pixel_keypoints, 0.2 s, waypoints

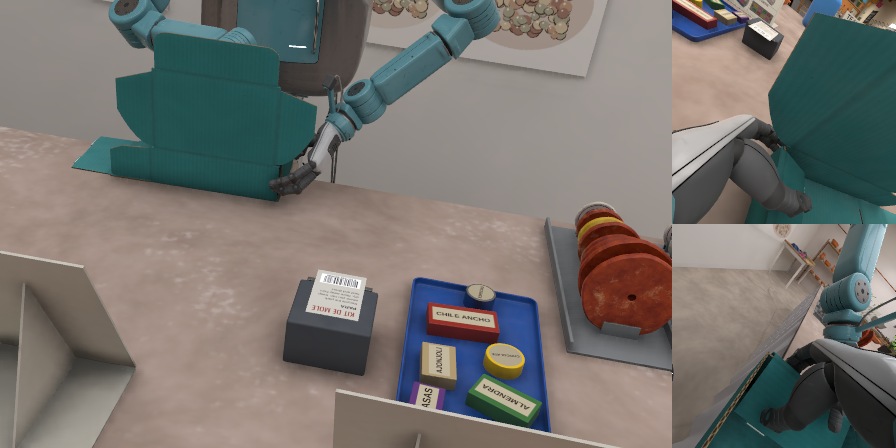R -116 -158 1635, -12 86 50, 98 18 -7, 58, tips 15 12 124, 21 87 126, 4 85 126. L -119 -114 1534, -96 24 15, -14 -85 50, 73, tips 14 -3 124, 21 -91 126, 4 -91 125. Base. Camera 747, 12 -86 -50

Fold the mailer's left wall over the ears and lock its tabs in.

R450310503428387503462396503t500505500i500496500m500497500 L497388500436380501440443499t500500500i500500500m500500500
